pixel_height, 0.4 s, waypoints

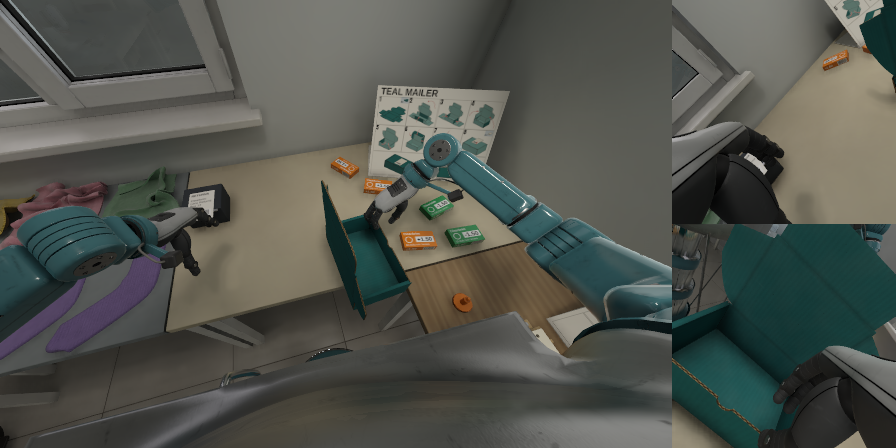R 130 499 348, 0 100 0, -96 -1 -30, 30, tips 15 24 124, 21 69 126, 4 69 125. L -287 428 238, 5 100 0, 2 0 -100, 96, tips 16 12 123, 21 -106 124, 4 -106 125. Base. Head -13 56. Camera 617, 0 83 56, 100 0 0

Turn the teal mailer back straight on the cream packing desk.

R380233060500496499499t500500500m500500500 L203244188t499500500i500500500m500500500 B500500500
